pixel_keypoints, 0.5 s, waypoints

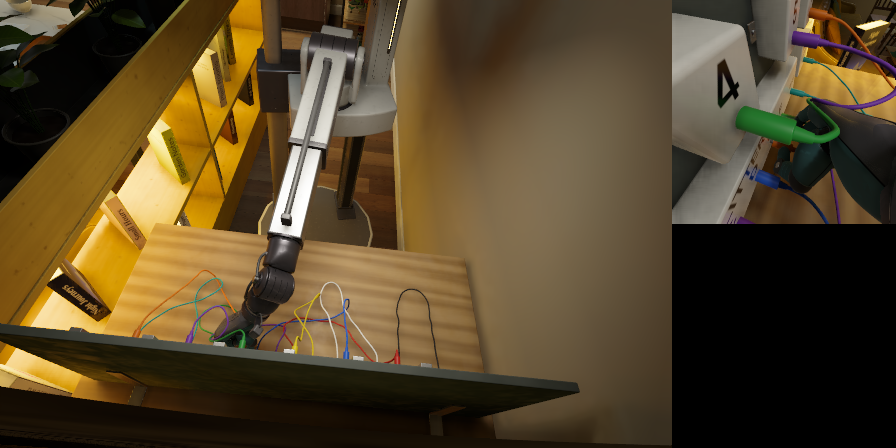R -236 318 792, 4 92 39, -99 -2 15, 0, tips 15 37 105, 19 57 104, 7 32 71, -8 29 64, -17 31 57. Base. Camera 899, 9 -58 -81

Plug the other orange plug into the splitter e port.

R391646491403708492395707492t507527477i506477478m500500499r500500498l500500501 B500500500
